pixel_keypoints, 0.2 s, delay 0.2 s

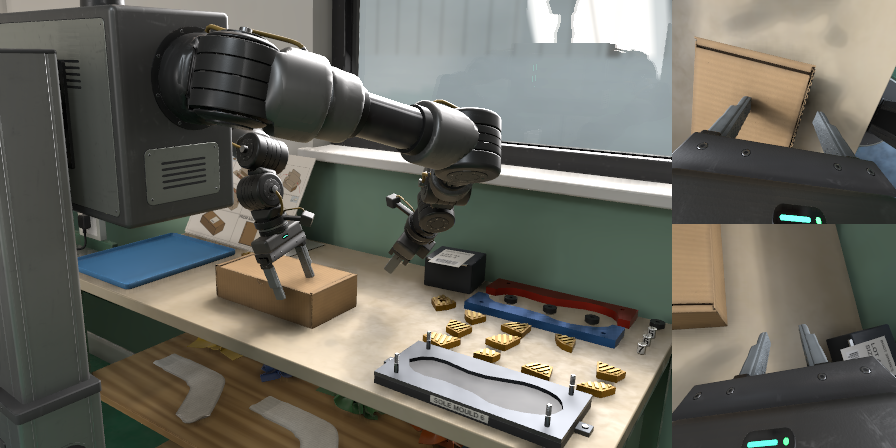R 135 83 1409, -31 54 78, 53 -58 62, 41. L -88 124 1317, 32 91 26, -58 40 -71, 87. Base. Camera 1346, 1 -97 -26

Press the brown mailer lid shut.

R604512496584568506595528504 L438510501441606499474569502 B500500500
